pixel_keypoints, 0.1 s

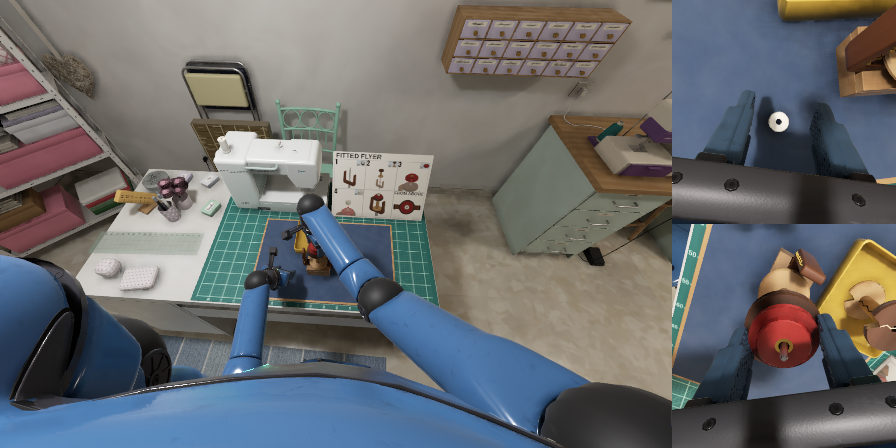R -69 79 885, 0 57 82, -57 -68 47, 57. L -193 182 963, 16 4 99, 95 25 -17, 50. Base. Camera 977, 0 -56 -83

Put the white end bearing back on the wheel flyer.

R477504500480545499479520501 B500500500
